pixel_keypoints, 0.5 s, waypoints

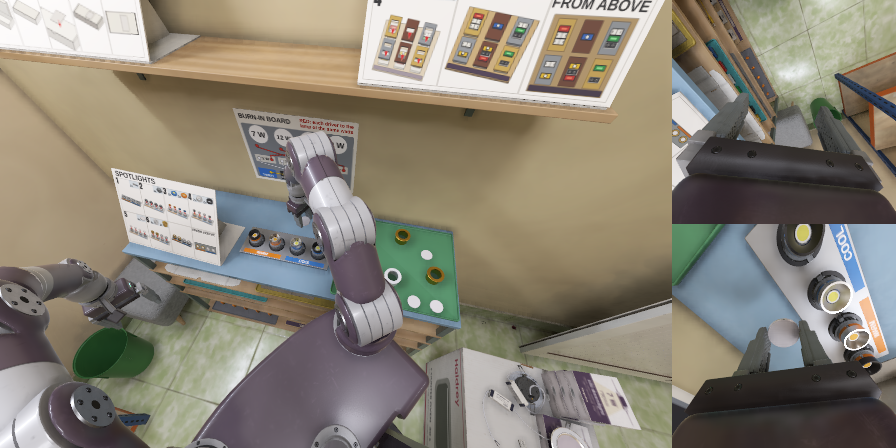R -123 -17 912, 1 61 80, -63 62 -47, 41. L -569 248 676, 0 61 80, -74 53 -41, 94. Base. Head -42 53. Camera 819, 0 -60 -80

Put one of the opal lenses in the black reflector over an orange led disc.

R423467476437495473425505484 L269605500280649500322608500 B500500501 E501500
